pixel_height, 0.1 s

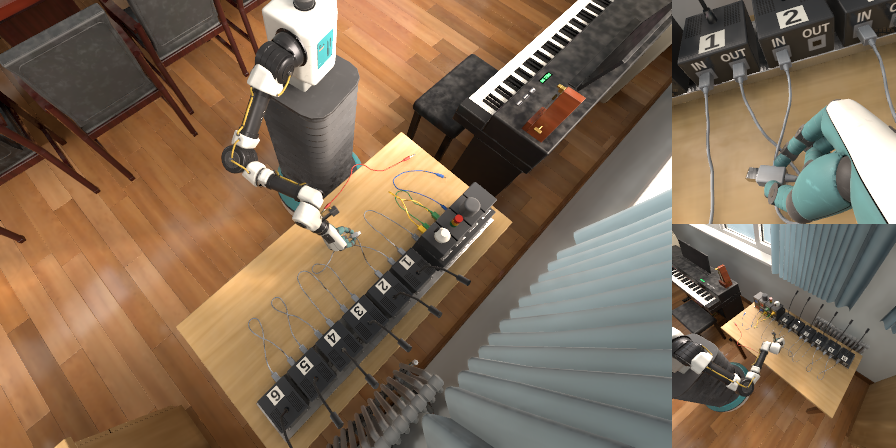R 59 1137 372, 61 70 38, 31 24 -92, 5, tips 15 32 124, 16 60 125, 7 44 64, -10 41 57, -21 40 52. Base. Camera 1199, 0 94 35, 100 0 0

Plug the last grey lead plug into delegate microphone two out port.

R354241066494534498495t503524491i505477490m500500499r499500500l500500500 B500500500
